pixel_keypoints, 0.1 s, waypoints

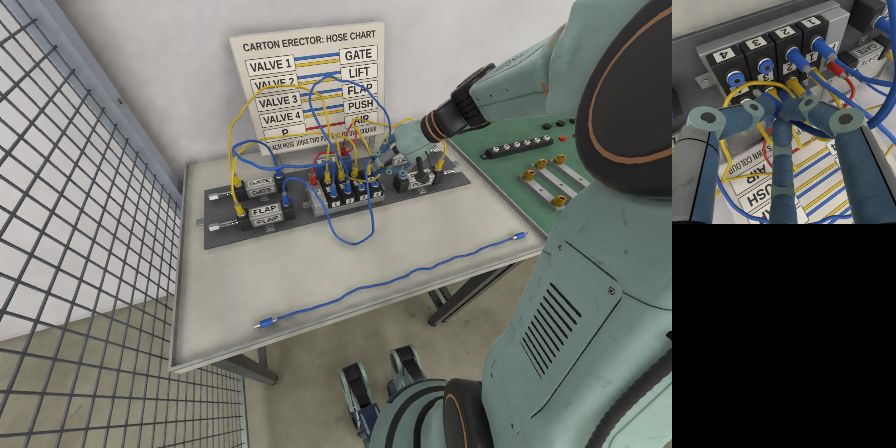R 106 -148 612, -56 27 78, -74 -58 -33, 9, tips 0 -17 147, 10 1 145, -9 4 145. Base. Head -17 53. Camera 553, 0 -60 -80

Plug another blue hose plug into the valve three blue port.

R569383549533419532528412535t500500500i489500495m511498494 B500500500 E501496
